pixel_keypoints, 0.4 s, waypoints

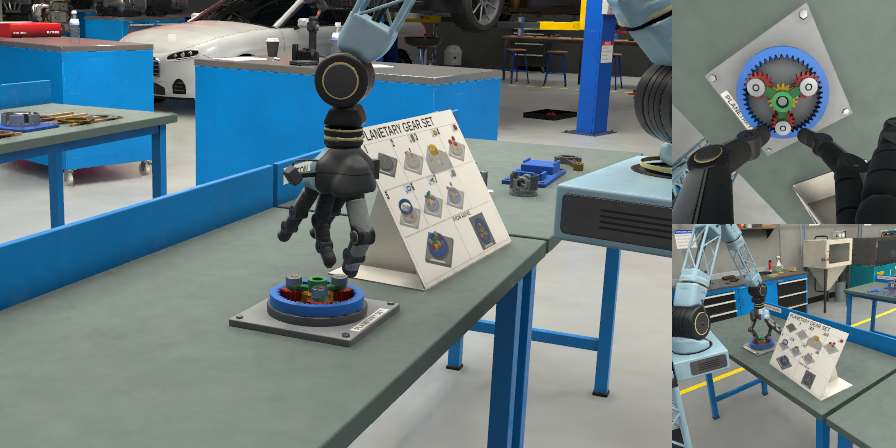R 6 52 1559, -3 97 23, -53 -21 82, 36, tips 0 -31 176, 30 125 157, 0 29 178, -30 123 158. Camera 1351, 3 -97 -22

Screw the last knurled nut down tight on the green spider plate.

R505444501520559509484552493t500500501i500499501m500500500r500502498
